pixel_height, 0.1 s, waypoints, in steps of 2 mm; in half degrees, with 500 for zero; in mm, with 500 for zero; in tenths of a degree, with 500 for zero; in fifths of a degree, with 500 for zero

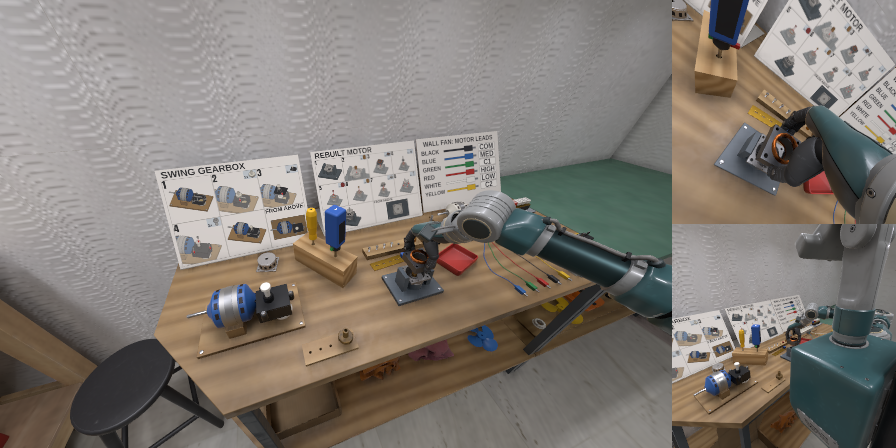R 214 418 418, 0 100 -1, -32 1 95, 54, tips 15 11 125, 24 80 125, 7 80 125, -10 43 56, -22 42 51. Base. Head -9 36. Camera 1362, 0 59 81, 100 0 0

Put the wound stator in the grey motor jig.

R417259469500500500485t503541489i498478496m499479494r500499501l501498502 B500499500 E501502
